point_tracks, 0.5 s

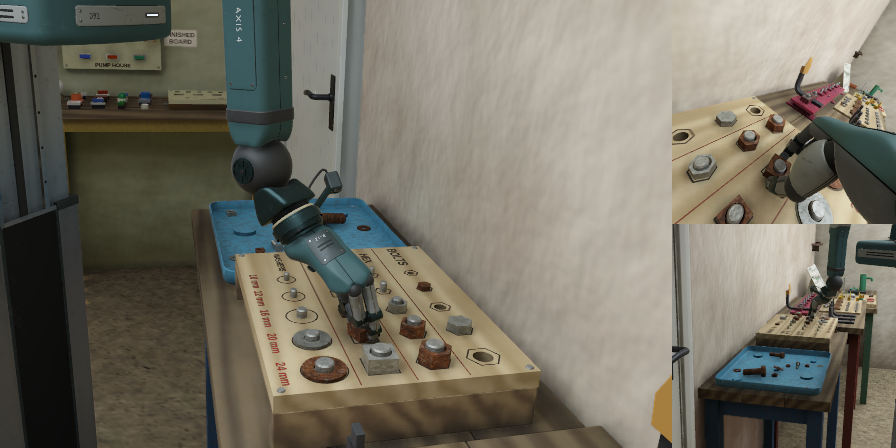R 33 128 857, 26 84 47, 52 29 -80, 14, tips 15 27 124, 15 68 125, 6 45 62. Base. Camera 486, 5 -95 -32
0: (336.4, 245.5, 0.800)
1: (353.8, 318.2, 0.870)
2: (368.5, 329.2, 0.843)
3: (0.015, 0.027, 0.124)
4: (0.015, 0.068, 0.125)
5: (0.006, 0.045, 0.062)
base: (0.000, 0.000, 0.000)

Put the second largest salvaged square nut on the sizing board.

0: (308.8, 257.1, 0.805)
1: (357.1, 320.8, 0.867)
2: (362.5, 327.8, 0.849)
3: (0.016, 0.035, 0.123)
4: (0.016, 0.060, 0.124)
